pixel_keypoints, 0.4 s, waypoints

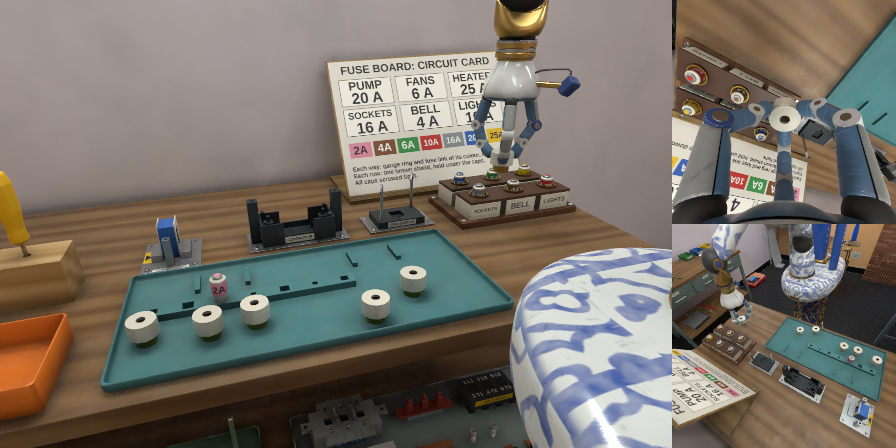R 286 -124 763, 3 91 41, -97 12 -21, 31, tips 0 -23 146, 21 13 146, -20 12 146. Base. Camera 371, -4 -90 -43

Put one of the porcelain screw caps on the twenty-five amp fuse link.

R698275662693367656682371652t500518491i478486487m524486486 B500500500
